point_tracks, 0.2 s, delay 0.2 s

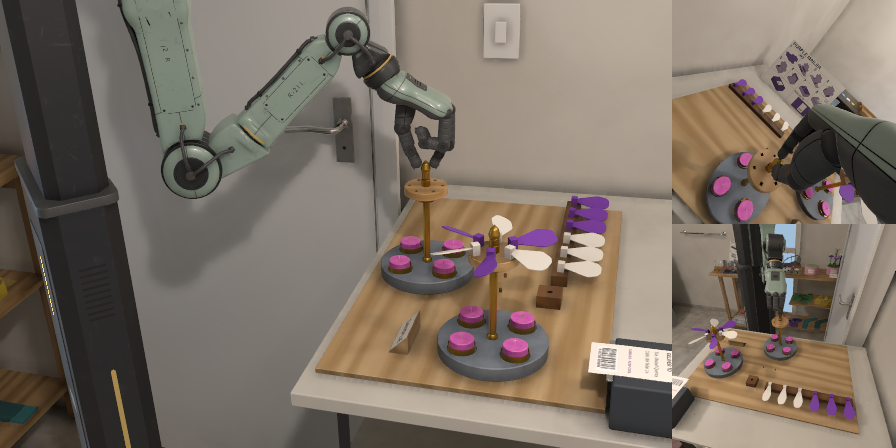R 156 -113 1502, 6 90 42, 99 -1 -12, 3, tips 20 39 149, 21 70 151, 8 52 89, -13 48 80. Base. Camera 1622, -6 -90 -42
0: (424.4, 90.3, 1.451)
1: (418.6, 157.7, 1.503)
2: (432.1, 157.5, 1.501)
3: (0.020, 0.039, 0.149)
4: (0.021, 0.070, 0.151)
5: (0.008, 0.052, 0.089)
6: (-0.013, 0.048, 0.080)
base: (0.000, 0.000, 0.000)

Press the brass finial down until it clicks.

0: (424.2, 91.5, 1.452)
1: (419.4, 158.8, 1.504)
2: (431.0, 158.6, 1.502)
3: (0.020, 0.048, 0.146)
4: (0.023, 0.059, 0.147)
5: (0.008, 0.053, 0.089)
6: (-0.013, 0.049, 0.078)
